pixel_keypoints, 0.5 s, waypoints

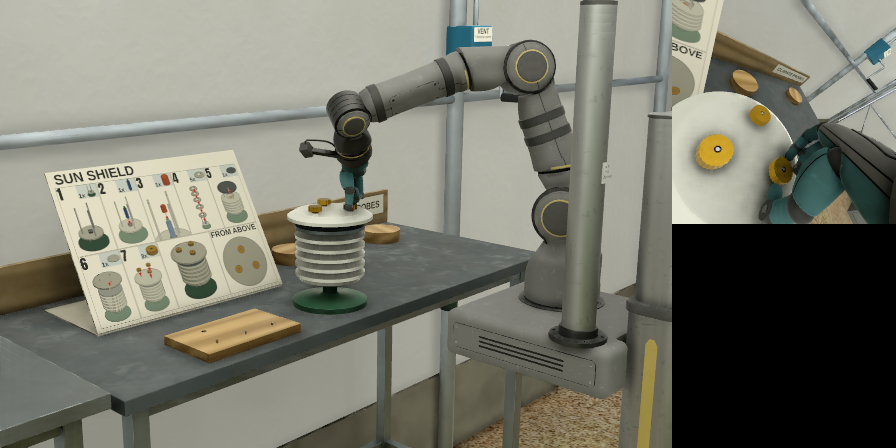R 29 -26 1616, 0 98 21, 20 -21 96, 20, tips 13 17 90, 14 62 92, 6 36 62. Base. Camera 1355, 0 -98 -22

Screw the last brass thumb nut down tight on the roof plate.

R515381500520480500511473502t500500500i500500500m500500500 B500500500
